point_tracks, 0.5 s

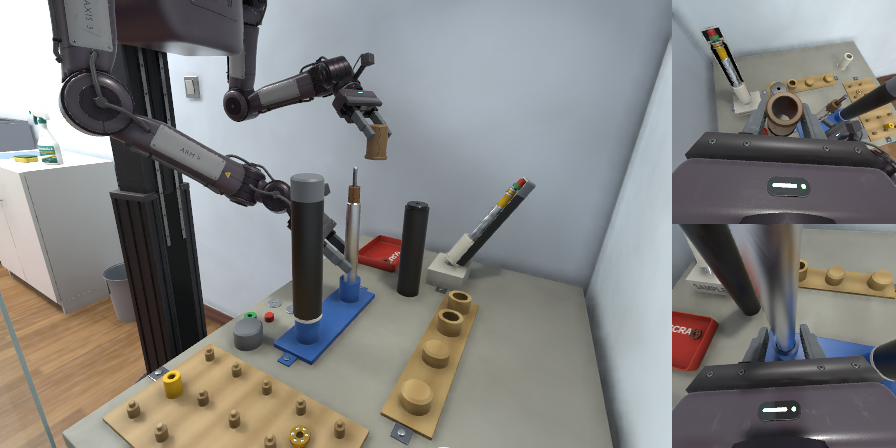R 29 81 731, 74 67 2, -27 32 -91, 45. L 97 -209 768, 48 82 -32, -76 20 -62, 46. Base. Camera 420, 3 -94 -34
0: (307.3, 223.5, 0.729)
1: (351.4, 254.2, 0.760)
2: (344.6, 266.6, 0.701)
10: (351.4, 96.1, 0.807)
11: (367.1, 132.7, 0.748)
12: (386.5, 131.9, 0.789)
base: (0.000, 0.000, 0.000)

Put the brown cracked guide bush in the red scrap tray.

0: (308.8, 223.8, 0.727)
1: (350.7, 258.5, 0.740)
2: (348.3, 262.9, 0.719)
10: (358.5, 136.0, 0.896)
11: (379.5, 170.8, 0.847)
12: (391.0, 168.2, 0.888)
